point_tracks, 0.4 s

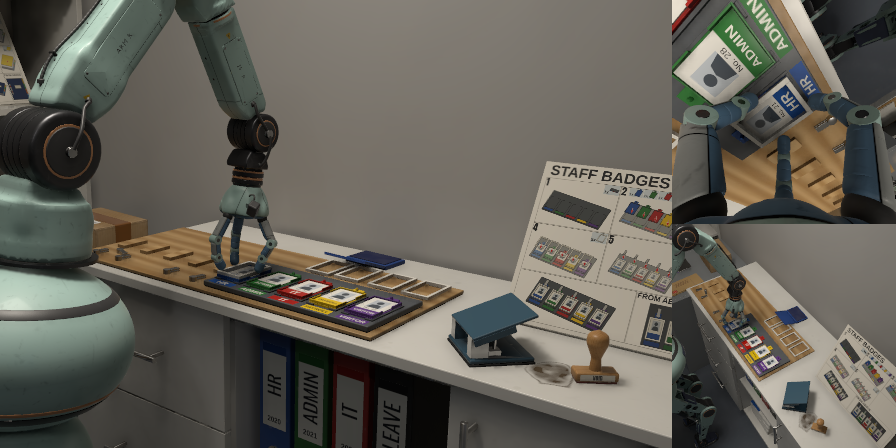R -188 73 1529, -12 99 11, -96 -14 22, 65, tips 0 -41 147, 34 20 146, -35 20 146. Base. Camera 477, 2 -97 -23
0: (244.2, 199.4, 1.516)
1: (258.2, 264.5, 1.520)
2: (216.7, 257.7, 1.539)
3: (0.000, -0.041, 0.147)
4: (0.034, 0.020, 0.146)
5: (-0.035, 0.020, 0.146)
base: (0.000, 0.000, 0.000)

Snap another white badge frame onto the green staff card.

0: (243.8, 189.6, 1.511)
1: (257.9, 255.0, 1.514)
2: (216.1, 248.2, 1.533)
4: (0.035, 0.020, 0.146)
5: (-0.036, 0.020, 0.147)
